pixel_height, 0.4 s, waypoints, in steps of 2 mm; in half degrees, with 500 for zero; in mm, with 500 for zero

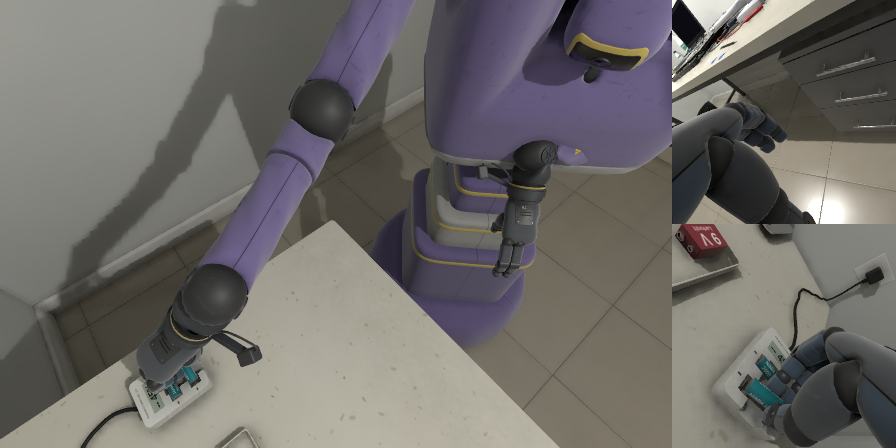R -242 567 140, -17 96 22, -78 1 -62, 7, tips 17 27 105, 26 50 106, 7 50 106. L 320 648 384, 0 100 0, 11 0 99, 83, tips 17 11 104, 26 -92 107, 7 -92 107. Camera 1360, -1 82 57, 100 2 0

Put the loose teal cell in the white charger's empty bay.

R181365394496500497493t503530486i500481489m500488495 L498248356500500500500
